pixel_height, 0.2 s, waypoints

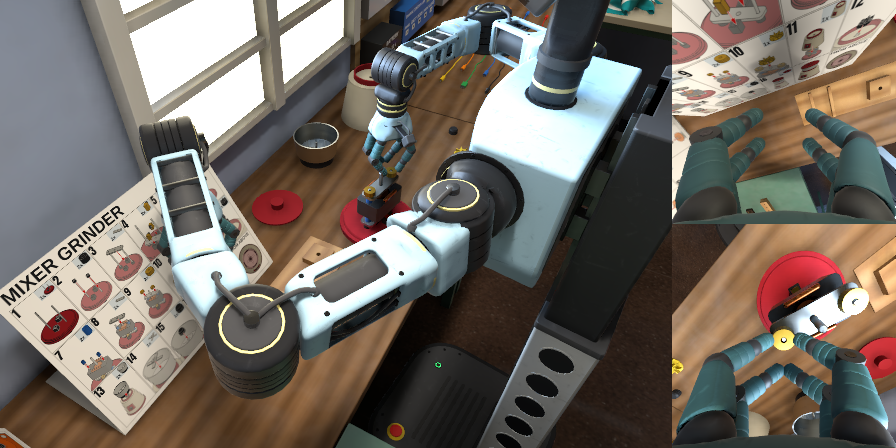R 109 678 868, 1 100 0, -93 0 -37, 18, tips 19 -17 130, 19 17 130, -19 6 127, -19 -7 127. L -217 614 545, 1 100 0, 76 0 65, 43, tips 19 30 131, 19 -30 131, -19 -29 131, -19 30 131. Base. Camera 815, 0 70 71, 100 0 0

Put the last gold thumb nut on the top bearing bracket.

R389163137500530501485t500507498i500487495m500499500r500501500 L203255200500500500501t500500500i500500500m500501500r500500500 B500500500
